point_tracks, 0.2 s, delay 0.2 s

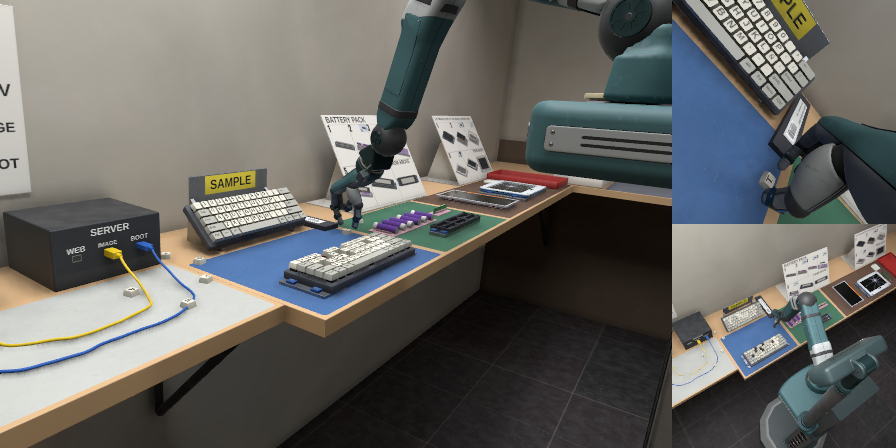R 27 -6 1172, 6 93 37, -76 -20 62, 16, tips 15 26 125, 15 68 126, 7 44 74. Camera 1138, 6 -97 -25
0: (343.7, 171.7, 1.128)
1: (352.3, 221.8, 1.161)
2: (340.7, 218.9, 1.183)
3: (0.015, 0.026, 0.125)
4: (0.015, 0.068, 0.126)
5: (0.007, 0.044, 0.074)

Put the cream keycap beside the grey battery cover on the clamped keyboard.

0: (343.6, 179.1, 1.132)
1: (352.0, 228.6, 1.167)
2: (340.4, 225.5, 1.189)
3: (0.015, 0.025, 0.125)
4: (0.015, 0.068, 0.125)
